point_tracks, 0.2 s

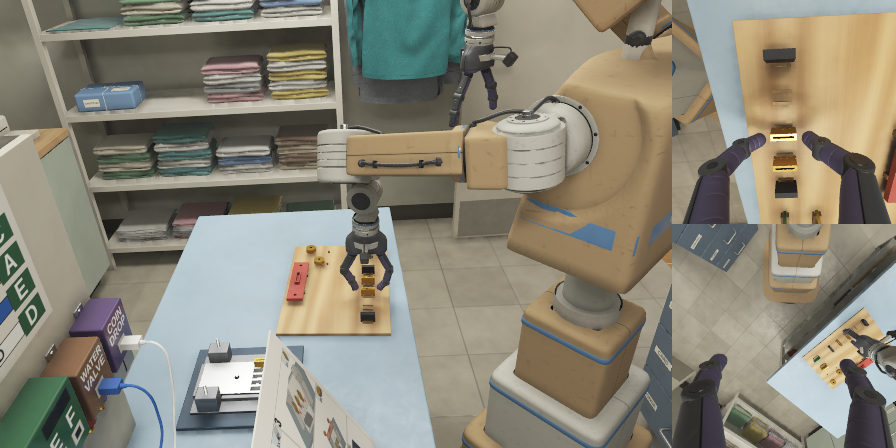R 306 -249 1167, 6 86 50, -74 37 -56, 126, tips 0 -74 146, 0 74 147. L 73 141 1224, 5 86 50, -100 2 8, 41, tips 0 29 146, 0 -29 147. Base. Camera 780, -5 -86 -50
0: (477.1, 55.4, 1.107)
1: (491.9, 102.8, 1.208)
2: (452.4, 119.5, 1.127)
3: (0.000, -0.074, 0.146)
4: (0.000, 0.074, 0.147)
10: (365.2, 239.8, 1.164)
11: (353.4, 283.7, 1.226)
12: (379.7, 283.5, 1.222)
13: (0.000, 0.029, 0.146)
14: (0.000, -0.029, 0.147)
base: (0.000, 0.000, 0.000)

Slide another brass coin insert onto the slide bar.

0: (477.2, 55.4, 1.107)
1: (491.9, 102.8, 1.208)
2: (452.4, 119.4, 1.126)
10: (365.6, 242.6, 1.166)
11: (353.6, 286.0, 1.230)
12: (379.8, 286.0, 1.224)
